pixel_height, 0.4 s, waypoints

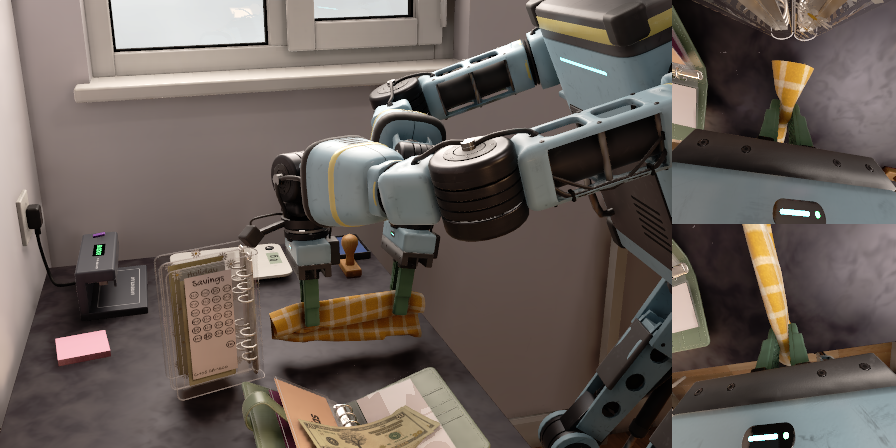R 83 491 1059, -15 98 -14, -21 11 97, 14. L -48 492 1030, 2 100 -9, -22 9 97, 14. Base. Camera 561, -1 32 95, 100 2 0

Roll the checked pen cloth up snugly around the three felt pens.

R401310068465500492495 L313322066464500492495 B500500500
